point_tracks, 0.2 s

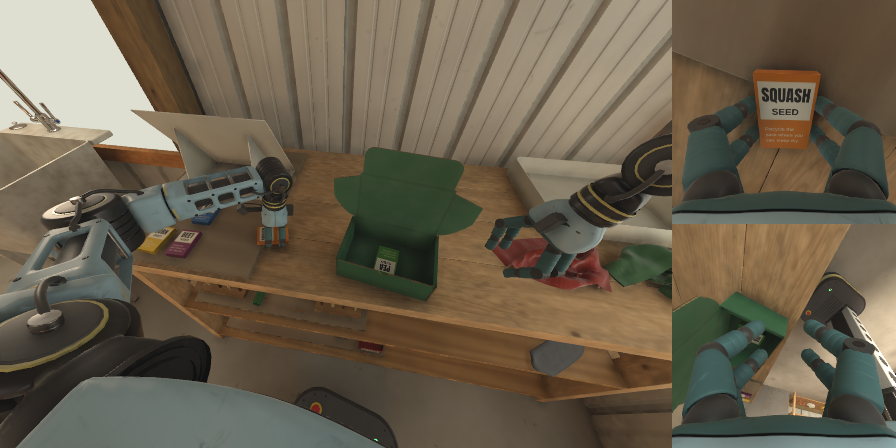R 322 62 418, -24 59 77, 18 81 -56, 40, tips 18 -28 131, 19 28 131, -19 28 131, -19 -28 131. L -184 32 675, -20 63 75, -20 -77 60, 53, tips 19 36 130, 19 -33 131, -19 -34 131, -19 35 131. Base. Head 22 48. Camera 1396, 0 -67 -74
0: (576.9, 216.9, 0.325)
1: (498.3, 242.2, 0.435)
2: (517.9, 270.9, 0.401)
3: (0.018, -0.028, 0.131)
4: (0.019, 0.028, 0.131)
5: (-0.019, 0.028, 0.131)
6: (-0.019, -0.028, 0.131)
10: (273.5, 206.0, 0.585)
11: (273.4, 224.0, 0.697)
12: (274.3, 243.5, 0.653)
13: (0.019, 0.036, 0.130)
14: (0.019, -0.033, 0.131)
15: (-0.019, -0.034, 0.131)
16: (-0.019, 0.035, 0.131)
base: (0.000, 0.000, 0.000)
head: (0.385, 0.837)

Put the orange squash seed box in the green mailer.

0: (576.6, 216.7, 0.325)
1: (498.1, 242.1, 0.435)
2: (517.7, 270.7, 0.401)
4: (0.019, 0.029, 0.131)
5: (-0.019, 0.029, 0.131)
10: (273.5, 202.7, 0.577)
11: (273.7, 223.8, 0.684)
12: (274.5, 239.2, 0.648)
13: (0.019, 0.027, 0.130)
14: (0.019, -0.021, 0.129)
15: (-0.019, -0.021, 0.129)
16: (-0.019, 0.021, 0.129)
head: (0.383, 0.837)
